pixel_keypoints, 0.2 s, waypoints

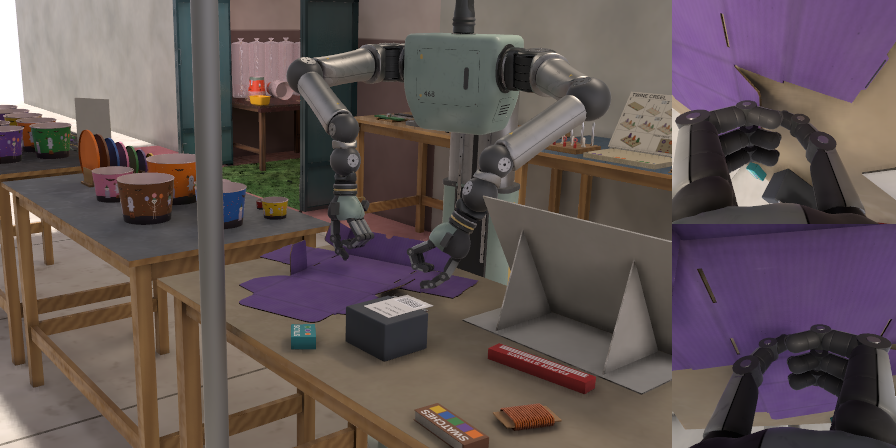R 23 73 2025, 0 100 9, 84 5 -54, 0, tips 0 0 145, 23 11 108, 0 12 108, -23 11 108. L 202 130 1815, -49 84 24, 77 54 -33, 0, tips 0 1 145, 23 -11 108, 0 -11 108, -23 -11 108. Base. Camera 625, 1 -97 -25

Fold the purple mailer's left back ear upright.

R509480501506550502512551502t500500500i500500500m500500500r500500500 L614526503590596503583589503t500500500i500500500m500499500r500500500
